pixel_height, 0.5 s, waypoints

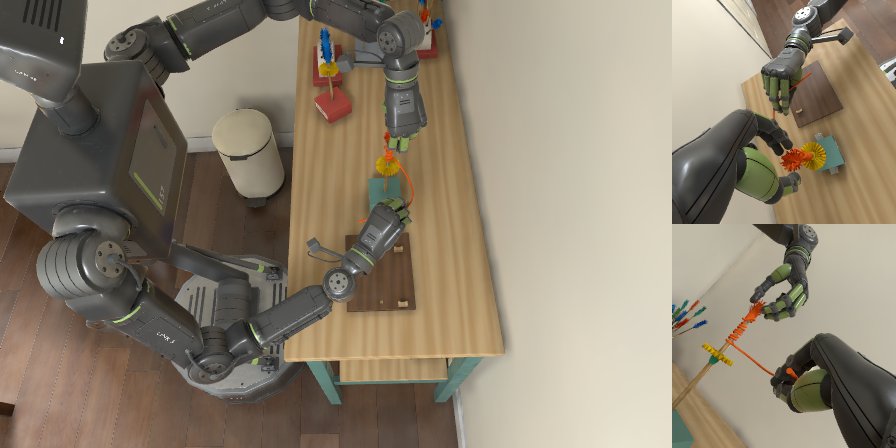R 70 883 528, 58 44 68, 29 -90 34, 0, tips 15 43 124, 23 49 125, 6 48 125, -10 43 56, -22 42 51. L 57 775 642, -7 94 33, -17 -34 92, 30, tips 16 -24 124, 24 -70 125, 6 -70 125, -10 -40 66, -21 -39 59. Base. Camera 1056, -7 87 48, 100 8 0

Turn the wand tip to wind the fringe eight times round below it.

R398204174t502515494i498492497m499493496r500500500l500500500 L390132279500529500487t500493500i500509501m500508501r500500501l500500500 B500500500
